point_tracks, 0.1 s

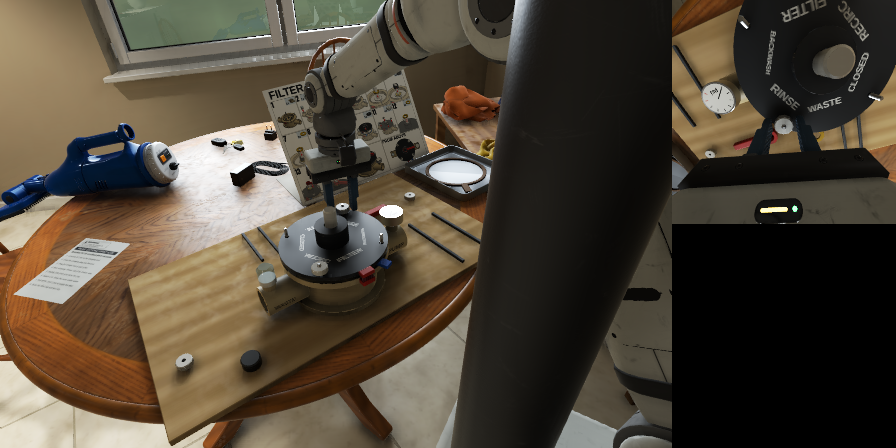R 12 -35 752, 9 82 57, -95 25 -20, 34. Base. Camera 529, -10 -81 -57
0: (335.5, 147.7, 0.684)
1: (354.3, 201.8, 0.758)
2: (328.1, 208.5, 0.747)
base: (0.000, 0.000, 0.000)

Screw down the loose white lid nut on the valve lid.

0: (335.7, 147.7, 0.683)
1: (354.4, 201.7, 0.757)
2: (328.3, 208.6, 0.746)
